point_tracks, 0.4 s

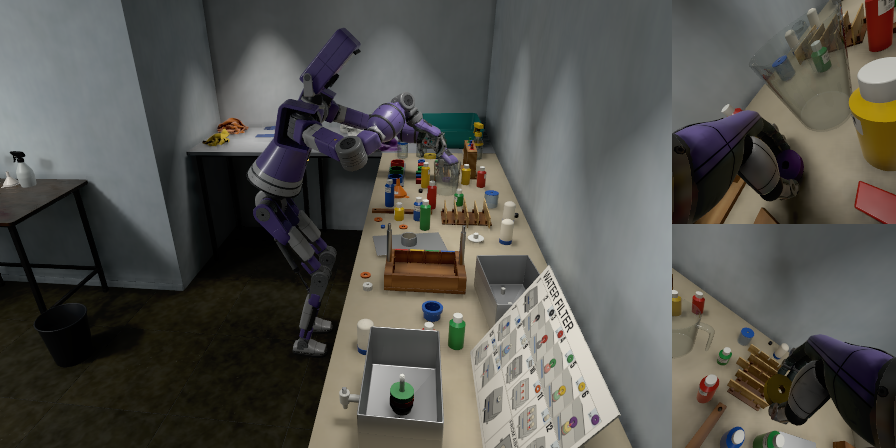R 358 -269 1793, 5 90 43, 99 1 -15, 40, tips 15 20 124, 24 75 125, 6 75 125, -10 43 56. L 533 -220 2253, 4 90 43, -67 -29 69, 41, tips 15 -19 124, 24 -75 125, 6 -75 125, -10 -41 58. Base. Camera 818, -4 -90 -43
0: (430.0, 121.2, 1.742)
1: (420.9, 152.6, 1.798)
2: (437.1, 152.5, 1.789)
3: (0.015, 0.020, 0.124)
4: (0.024, 0.075, 0.125)
5: (0.006, 0.075, 0.125)
6: (-0.010, 0.043, 0.056)
10: (447.6, 152.8, 2.201)
11: (441.0, 175.6, 2.274)
12: (451.4, 178.4, 2.232)
13: (0.015, -0.019, 0.124)
14: (0.024, -0.075, 0.125)
15: (0.006, -0.075, 0.125)
16: (-0.010, -0.041, 0.058)
base: (0.000, 0.000, 0.000)

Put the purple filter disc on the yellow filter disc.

0: (429.9, 121.2, 1.743)
1: (422.7, 152.6, 1.797)
2: (435.0, 152.5, 1.790)
3: (0.017, 0.036, 0.120)
4: (0.023, 0.066, 0.124)
5: (0.006, 0.067, 0.123)
10: (445.4, 130.1, 2.157)
11: (439.7, 154.4, 2.223)
12: (448.3, 156.1, 2.195)
13: (0.016, -0.036, 0.121)
14: (0.023, -0.066, 0.123)
15: (0.006, -0.068, 0.124)
16: (-0.010, -0.043, 0.056)
